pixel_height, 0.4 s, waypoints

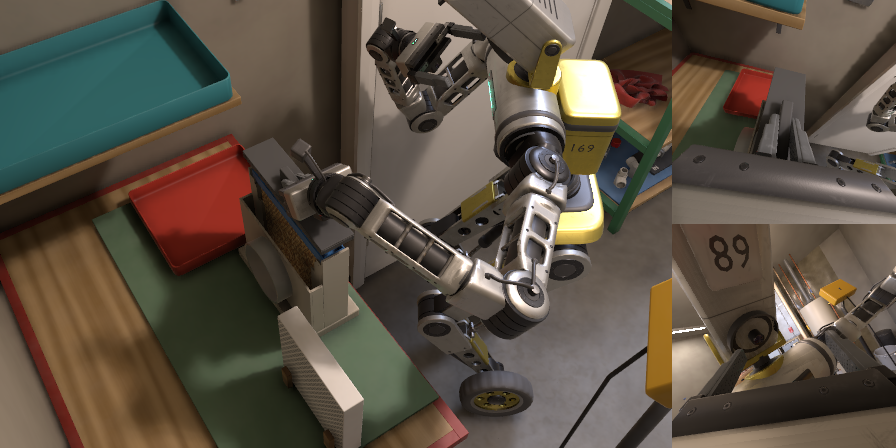R 237 842 1071, 66 -35 -67, -59 32 -74, 110. L -71 886 794, -45 57 69, 84 0 54, 15. Base. Camera 1197, 0 78 62, 100 0 0

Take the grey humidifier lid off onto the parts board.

R460057355 L331244311501499499485 B500500500
